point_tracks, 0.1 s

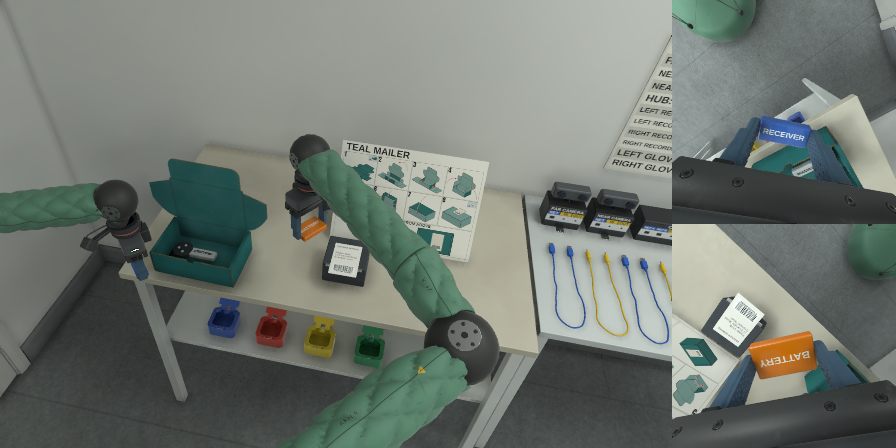R -63 5 1206, -4 72 69, -72 45 -52, 71. L -476 100 1206, -5 72 69, -53 -60 60, 59. Base. Camera 1891, 5 -72 -69
0: (309.2, 186.3, 1.124)
1: (322.9, 216.5, 1.230)
2: (294.4, 233.7, 1.182)
10: (125.3, 229.0, 1.123)
11: (132.7, 254.1, 1.230)
12: (142.3, 275.5, 1.183)
base: (0.000, 0.000, 0.000)

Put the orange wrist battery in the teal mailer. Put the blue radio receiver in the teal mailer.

0: (285.6, 190.1, 1.155)
1: (297.6, 218.8, 1.262)
2: (275.2, 236.1, 1.214)
10: (125.3, 229.0, 1.123)
11: (133.3, 255.4, 1.227)
12: (141.7, 274.1, 1.186)
